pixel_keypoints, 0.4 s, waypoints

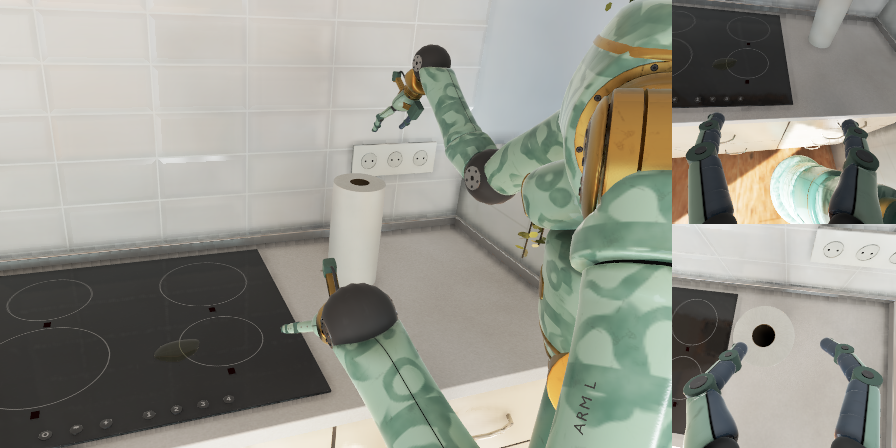R 107 -195 1137, -36 51 79, 85 -16 49, 54, tips 0 -33 97, 0 32 97. L -10 117 669, -17 18 97, 98 -10 19, 83, tips 0 50 96, 0 -49 97. Camera 640, 7 -91 -41

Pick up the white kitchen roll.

R577322514536383515564378512t500500500i500500500 L508692527530676522447695522
